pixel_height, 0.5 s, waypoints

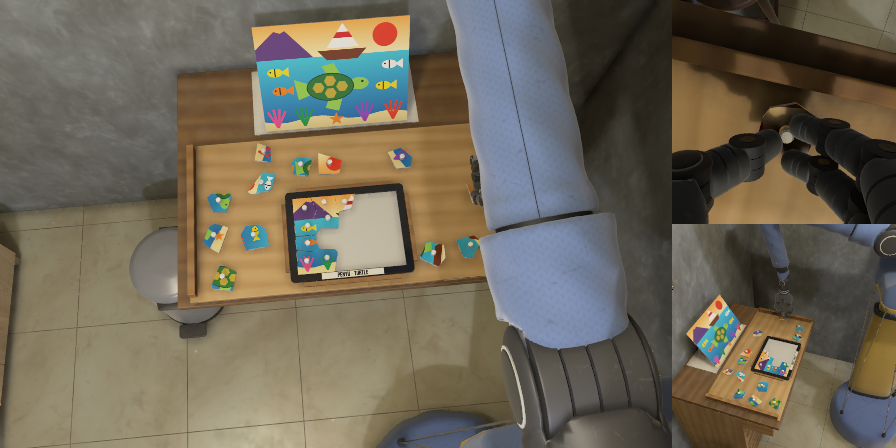R 332 1276 566, 0 100 0, 25 0 -97, 1, tips 0 -13 177, 15 14 179, -15 9 177. Base. Camera 1348, 0 94 35, 100 0 0

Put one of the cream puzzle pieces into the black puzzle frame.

R438188077499573500499t500504498i500495498m500500500 B500500500
